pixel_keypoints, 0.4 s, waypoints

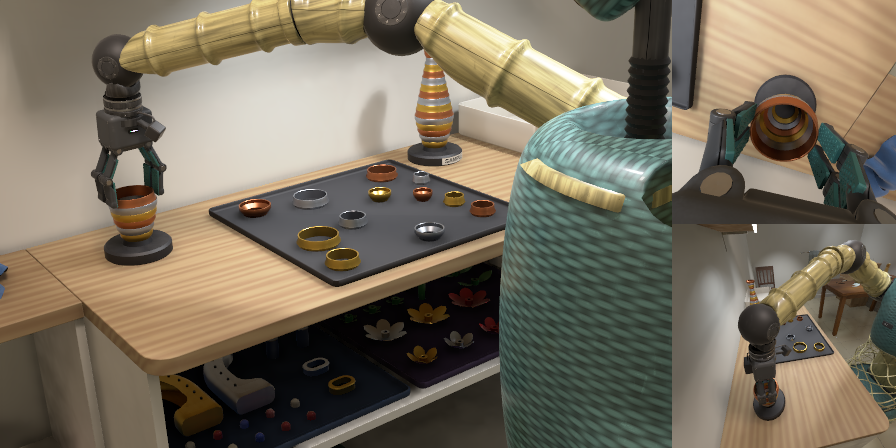R -357 -58 1691, -1 90 43, -77 27 -57, 77. Camera 669, -5 -93 -37

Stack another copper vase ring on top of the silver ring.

R290352500324437503266462498
